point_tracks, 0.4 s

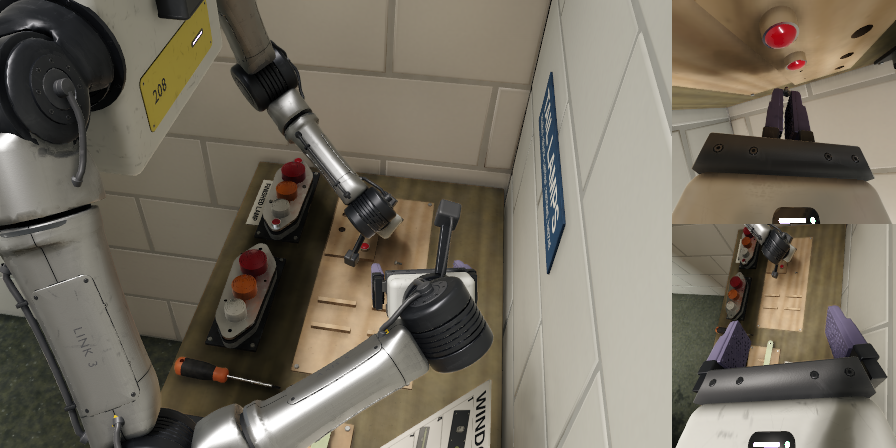R 104 69 832, -4 -18 98, 100 -4 3, 94. L 94 -17 1384, 18 2 98, -76 -63 15, 7. Camera 1010, -1 -72 -70
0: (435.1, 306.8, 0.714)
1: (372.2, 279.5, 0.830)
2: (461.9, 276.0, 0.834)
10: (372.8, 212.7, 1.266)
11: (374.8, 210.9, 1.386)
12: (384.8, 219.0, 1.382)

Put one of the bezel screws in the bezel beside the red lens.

0: (435.2, 307.0, 0.714)
1: (372.4, 279.6, 0.830)
2: (462.0, 276.1, 0.834)
10: (353.7, 214.3, 1.239)
11: (354.3, 222.3, 1.358)
12: (360.0, 230.1, 1.354)
